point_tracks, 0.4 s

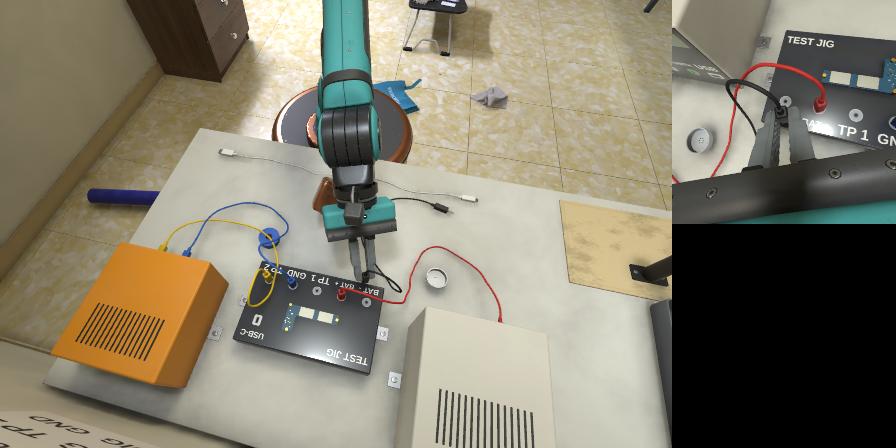R 48 81 551, 12 93 34, -98 16 -8, 11. Camera 607, -1 -49 -87
0: (356.2, 203.5, 0.511)
1: (372.0, 268.9, 0.553)
2: (354.4, 272.0, 0.550)

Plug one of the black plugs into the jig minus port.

0: (358.6, 224.1, 0.510)
1: (371.8, 288.6, 0.550)
2: (360.4, 290.8, 0.549)
